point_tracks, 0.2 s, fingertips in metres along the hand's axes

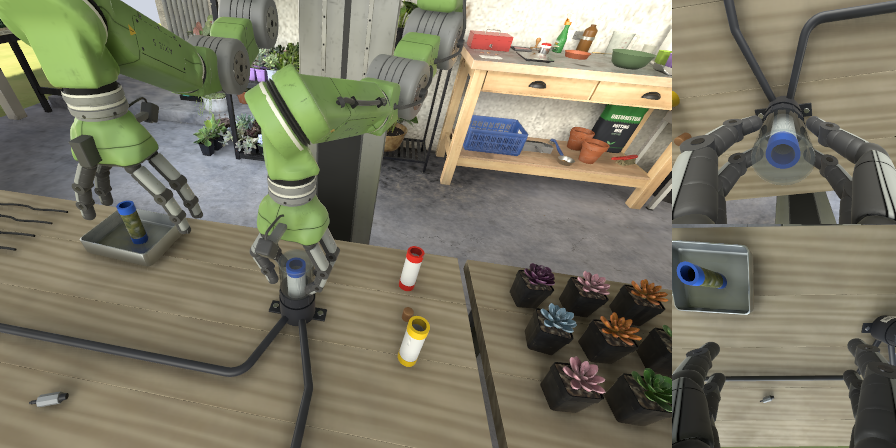R -289 -19 478, -5 77 63, 99 13 -8, 126, tips 19 -74 146, 18 73 147, -18 73 147, -18 -74 146. L -62 77 499, -5 77 63, -95 -23 21, 44, tips 19 30 146, 18 -30 146, -18 -30 146, -18 30 147. Base. Camera 477, 5 -77 -63
0: (110.5, 134.3, 0.402)
1: (96.8, 204.0, 0.484)
2: (188.2, 216.9, 0.472)
3 thumb: (0.019, -0.074, 0.146)
4 index: (0.018, 0.073, 0.147)
5 middle: (-0.018, 0.073, 0.147)
6 ring: (-0.018, -0.074, 0.146)
10: (292.5, 210.7, 0.424)
11: (276.5, 266.6, 0.506)
12: (314.2, 277.5, 0.493)
13 thumb: (0.019, 0.030, 0.146)
14 index: (0.018, -0.030, 0.146)
15 middle: (-0.018, -0.030, 0.146)
16 ring: (-0.018, 0.030, 0.147)
base: (0.000, 0.000, 0.000)

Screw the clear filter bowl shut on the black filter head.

0: (110.3, 134.4, 0.402)
1: (96.7, 204.2, 0.484)
2: (188.1, 217.0, 0.472)
4 index: (0.018, 0.074, 0.147)
5 middle: (-0.018, 0.074, 0.147)
10: (292.4, 210.8, 0.423)
11: (278.4, 267.1, 0.505)
12: (312.1, 276.9, 0.493)
13 thumb: (0.018, 0.025, 0.146)
14 index: (0.018, -0.026, 0.146)
15 middle: (-0.018, -0.026, 0.146)
16 ring: (-0.018, 0.025, 0.147)
